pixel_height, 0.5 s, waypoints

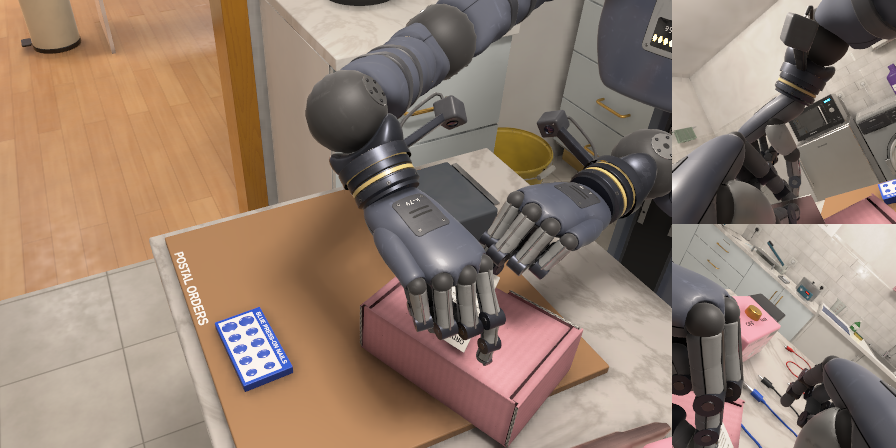R 101 436 379, 16 95 -26, 50 -31 -81, 32, tips 15 14 124, 15 79 125, 6 43 74, -10 40 66, -21 39 59. L 129 432 454, -66 68 -32, 48 72 51, 0, tips 15 -39 124, 17 -50 125, 6 -45 63, -10 -41 57, -22 -41 51. Base. Camera 574, -1 63 78, 100 2 0

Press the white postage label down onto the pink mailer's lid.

R464329134t500500500i500500500m500500500r500500500l500500499 L481288109500500500500t501490497i502509497m500500499r500499499l500500500 B500500500
